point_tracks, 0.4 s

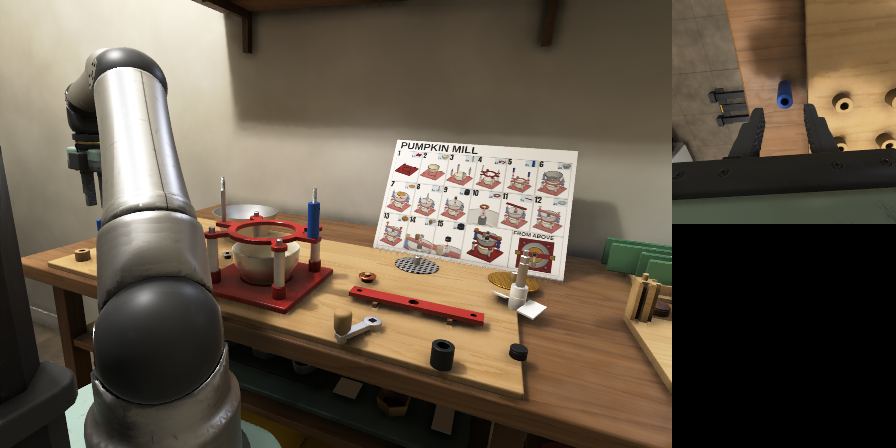R -544 -51 875, -5 96 26, 92 14 -37, 40. Base. Camera 1117, 5 -96 -26
0: (91.5, 147.5, 0.843)
1: (88.9, 199.1, 0.886)
2: (107.0, 202.3, 0.864)
base: (0.000, 0.000, 0.000)

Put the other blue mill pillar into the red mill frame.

0: (92.1, 152.9, 0.847)
1: (89.4, 204.0, 0.889)
2: (107.5, 207.3, 0.868)
